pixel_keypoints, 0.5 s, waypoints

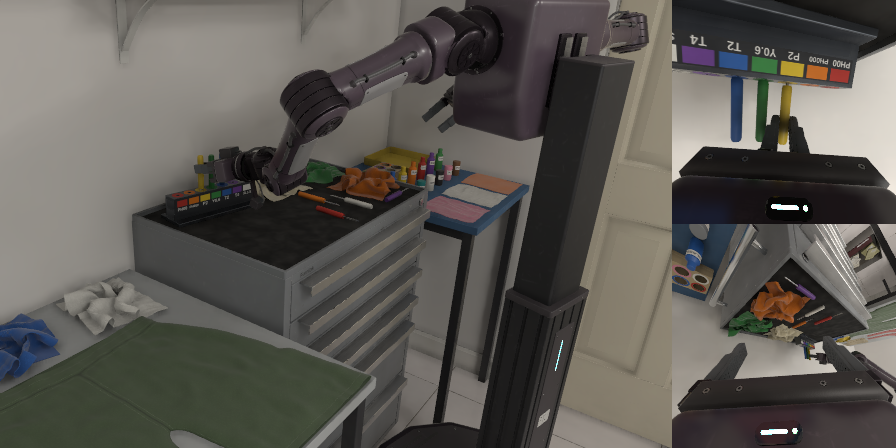R 276 -285 1717, -76 64 8, 24 39 -89, 110. L -316 -133 1455, -83 -3 56, -54 29 -79, 13. Base. Camera 1545, 7 -92 -39

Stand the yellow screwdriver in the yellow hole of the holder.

R630305500588339500606356500 L404415501360420497374414505 B500500500
